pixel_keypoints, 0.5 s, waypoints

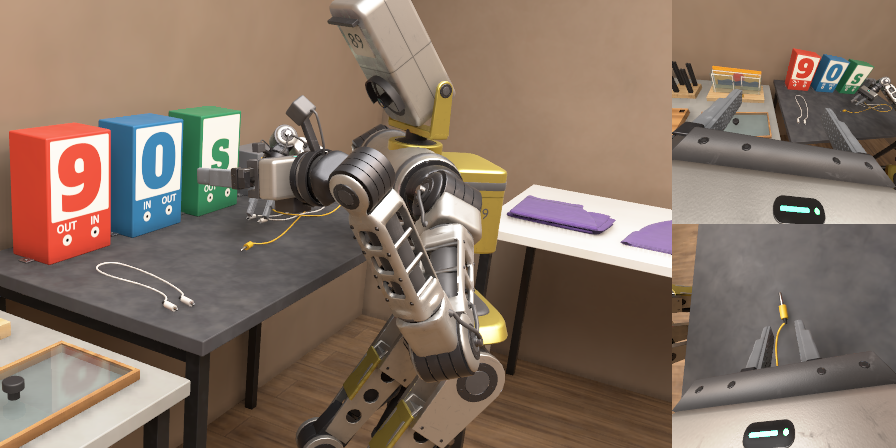R -188 -29 1823, -26 89 -38, -95 -16 28, 31. L -126 -69 1003, -75 -9 66, 67 -14 73, 110. Base. Camera 580, 9 -96 -28

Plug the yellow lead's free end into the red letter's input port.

R429458486424526486404521486 L470428500 B500500500
